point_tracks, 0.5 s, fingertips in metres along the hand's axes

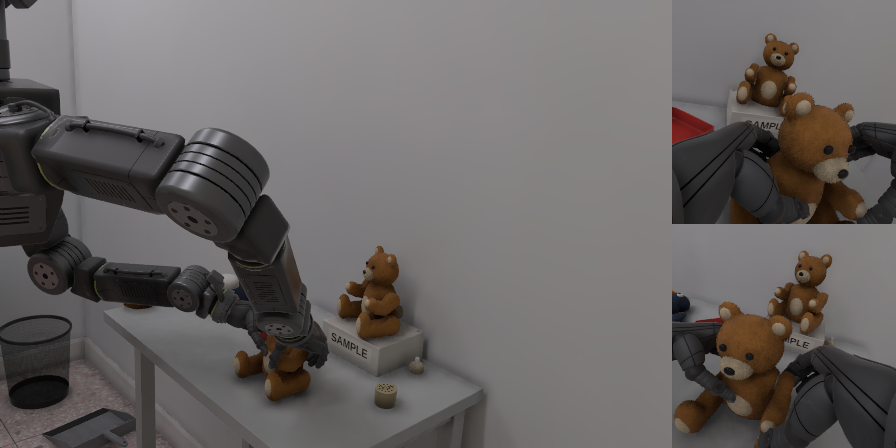R -78 228 1055, -39 72 58, 77 -10 64, 62, tips 9 3 104, 16 80 105, 2 75 105, -10 71 102, -23 73 92. L -100 220 1111, 52 68 -52, -77 12 -62, 52, tips 12 -8 105, 17 -71 105, 3 -73 105, -11 -72 102, -23 -68 92. Base. Camera 562, 6 -97 -25
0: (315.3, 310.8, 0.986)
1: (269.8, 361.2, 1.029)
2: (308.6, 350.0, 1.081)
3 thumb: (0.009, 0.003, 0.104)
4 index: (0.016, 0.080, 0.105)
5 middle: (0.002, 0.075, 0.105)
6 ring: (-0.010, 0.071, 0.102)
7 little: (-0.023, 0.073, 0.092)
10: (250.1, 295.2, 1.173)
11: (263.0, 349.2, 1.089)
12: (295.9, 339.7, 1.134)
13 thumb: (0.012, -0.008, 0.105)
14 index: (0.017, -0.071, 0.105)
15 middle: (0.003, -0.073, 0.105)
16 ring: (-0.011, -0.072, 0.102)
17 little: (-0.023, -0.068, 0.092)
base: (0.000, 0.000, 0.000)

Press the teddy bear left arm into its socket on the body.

0: (315.8, 311.1, 0.987)
1: (273.6, 360.2, 1.034)
2: (304.6, 351.1, 1.077)
3 thumb: (0.014, 0.033, 0.101)
4 index: (0.017, 0.063, 0.105)
5 middle: (0.003, 0.067, 0.104)
10: (250.6, 296.7, 1.172)
11: (267.0, 349.8, 1.092)
12: (293.1, 342.2, 1.127)
13 thumb: (0.017, -0.053, 0.089)
14 index: (0.017, -0.047, 0.100)
15 middle: (0.004, -0.059, 0.102)
16 ring: (-0.010, -0.066, 0.102)
